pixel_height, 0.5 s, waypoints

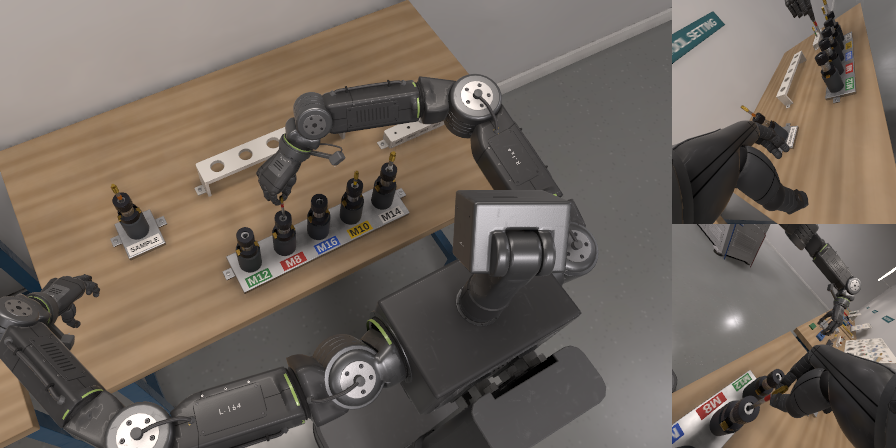R -62 1042 586, 0 100 0, -72 0 -69, 0, tips 13 32 105, 13 47 106, 5 37 56, -8 35 50, -18 34 46. L -426 1082 363, 0 100 0, -28 0 -96, 51, tips 13 -8 105, 20 -71 105, 5 -71 106, -8 -34 56, -18 -33 50. Base. Camera 1284, 4 89 45, 100 -5 0

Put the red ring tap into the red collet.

R279201228500500500500t501506499i501494498m500500499r500500500l500500500 L083306202500500500501t499500500i500500500m500500500r500500500l500500499 B500500500
